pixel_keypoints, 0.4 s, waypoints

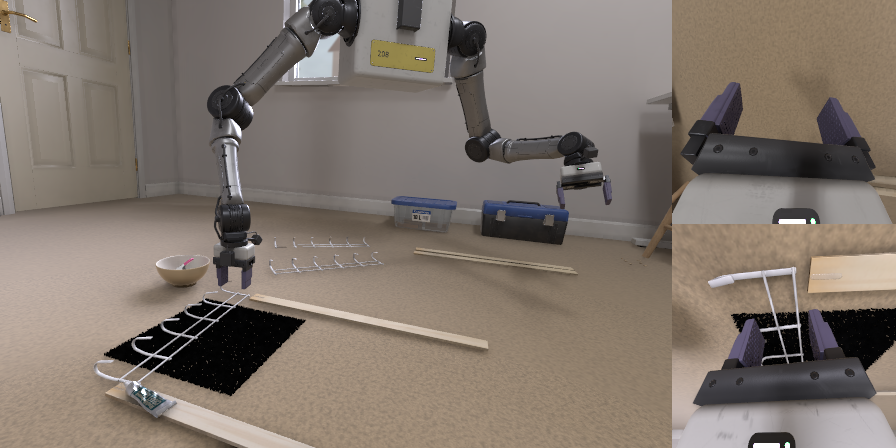R -273 154 955, -5 98 21, 98 9 -19, 56. L 691 -65 986, -9 93 -34, -87 9 48, 94. Base. Camera 412, 5 -98 -20

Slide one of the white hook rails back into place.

R397544505387605503410610505 L739408500 B500500500
